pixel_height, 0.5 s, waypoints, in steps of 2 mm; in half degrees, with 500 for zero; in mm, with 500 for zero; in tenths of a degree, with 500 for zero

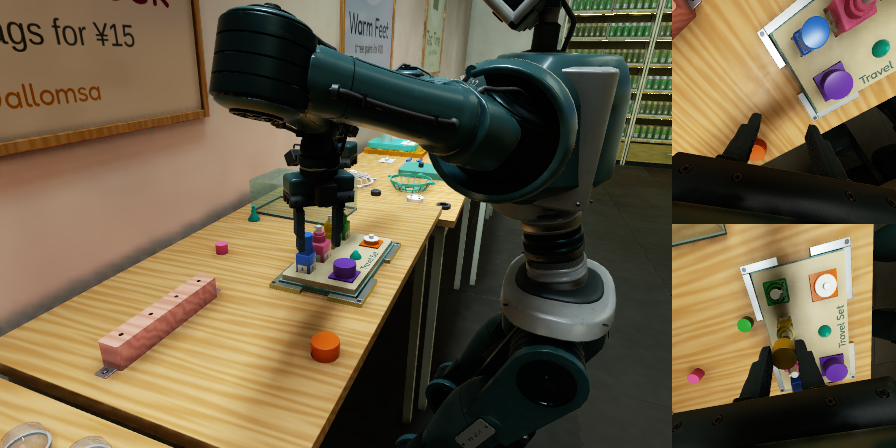R -11 289 909, 1 100 1, 93 -1 -38, 27. L -28 303 693, -1 100 -1, 93 1 36, 54. Base. Camera 1283, 0 36 93, 100 -1 0

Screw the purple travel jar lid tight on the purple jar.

R329202489500500500494 L317240490
